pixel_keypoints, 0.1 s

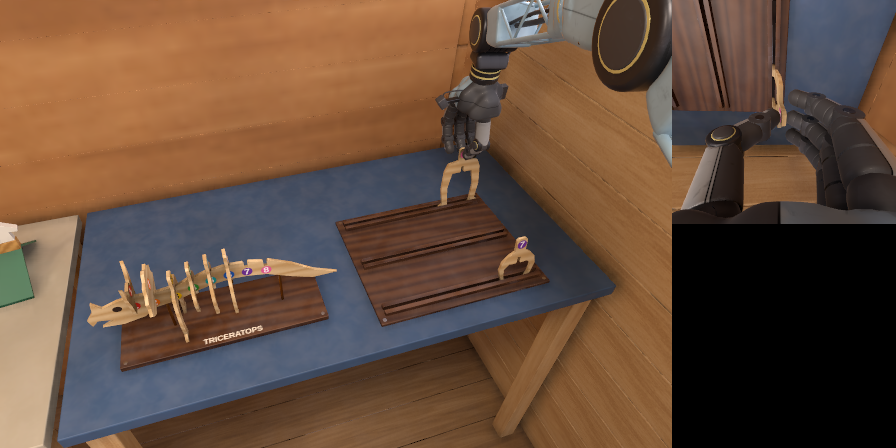R 304 -182 1097, -2 69 72, -29 -69 66, 6, tips 0 -17 176, 30 14 178, 0 13 178, -30 14 178. Camera 778, -1 -73 -68

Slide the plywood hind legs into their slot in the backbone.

R640318497630388499626381495t500505500i500495500m500494500r500495500
